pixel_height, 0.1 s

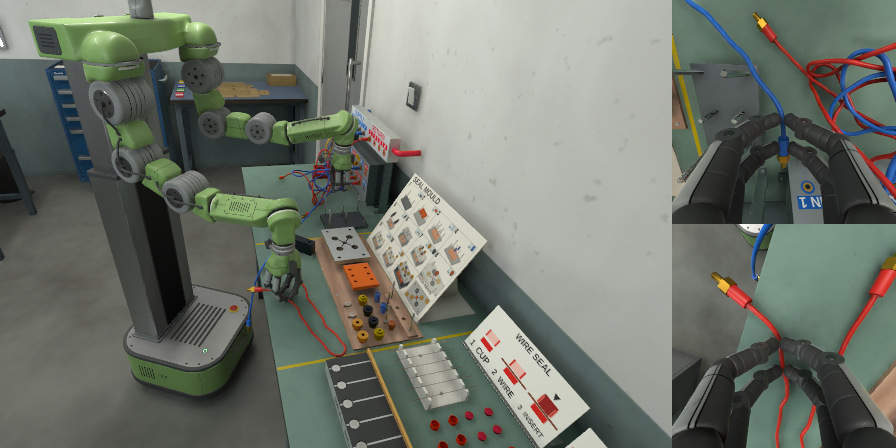R -99 740 816, 0 100 -1, 77 0 64, 0, tips 18 -12 147, 18 3 147, -18 6 148, -18 -10 148. L 51 653 1329, -2 100 4, -27 -5 96, 2, tips 19 7 147, 18 -11 148, -18 -11 146, -18 11 146. Base. Camera 756, 3 52 85, 100 -6 0

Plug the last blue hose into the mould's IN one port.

R288296007501503500501t500519491i500474484m500469481r500532482 L338187102500500500499t500471481i500541471m500538475r500462474 B500500500
